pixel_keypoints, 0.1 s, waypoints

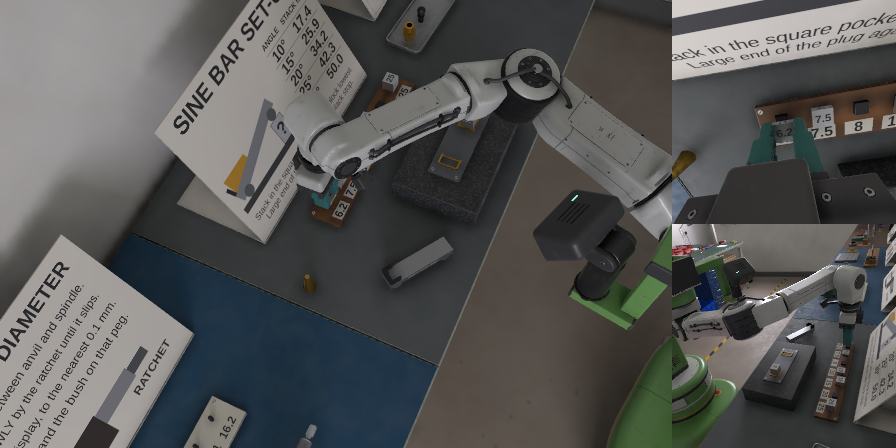R -18 -54 1300, 7 45 89, 43 -82 38, 23. Camera 1175, -7 -45 -89

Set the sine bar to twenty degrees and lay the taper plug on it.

R521352480522417485526404478
